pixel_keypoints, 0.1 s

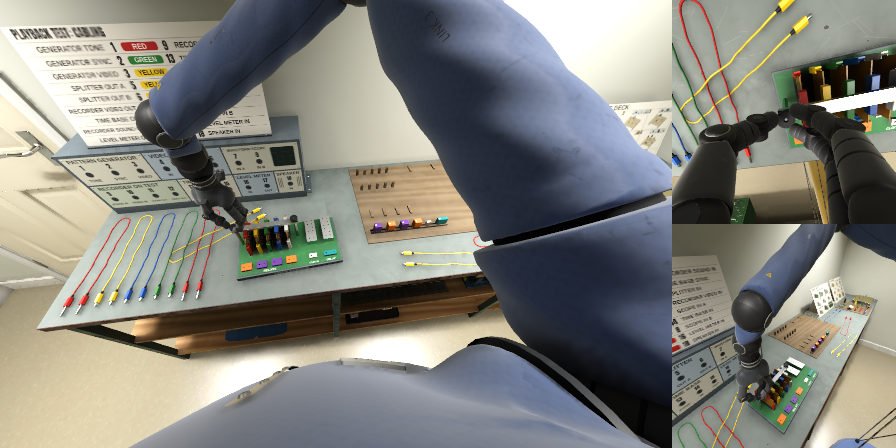R -341 2 728, 0 61 79, 100 6 -5, 13, tips 0 -18 176, 15 16 178, -15 18 178. Base. Head -7 52. Camera 713, 0 -62 -79

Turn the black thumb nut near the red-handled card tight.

R379461502393498505398502498t500512495i500491497m500492497 B500500500
